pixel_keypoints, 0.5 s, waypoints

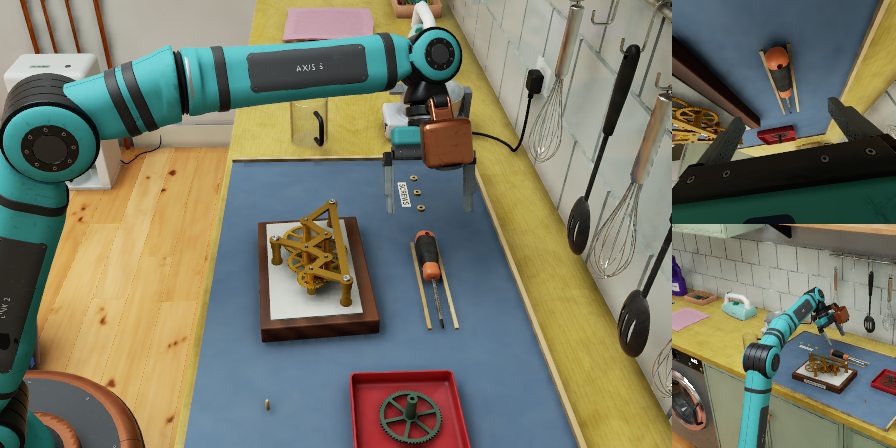R 145 -29 998, 2 100 8, 100 -3 5, 110. Camera 694, 1 -80 -61

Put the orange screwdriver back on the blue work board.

R571276356520395423610393423
